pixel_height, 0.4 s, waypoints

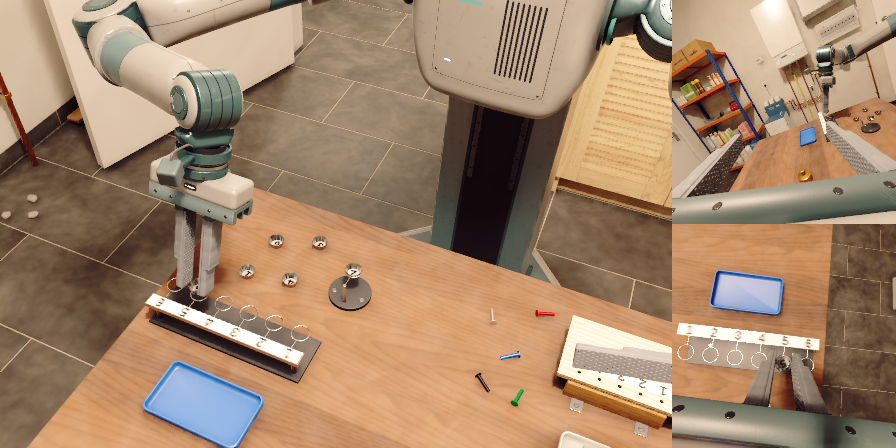R -198 713 596, -15 94 -30, -89 0 45, 24. L 225 544 309, -97 7 25, 26 30 92, 128. Camera 785, 0 71 70, 100 1 0

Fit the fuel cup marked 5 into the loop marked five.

R195285061500500500495 L590404240500500500500
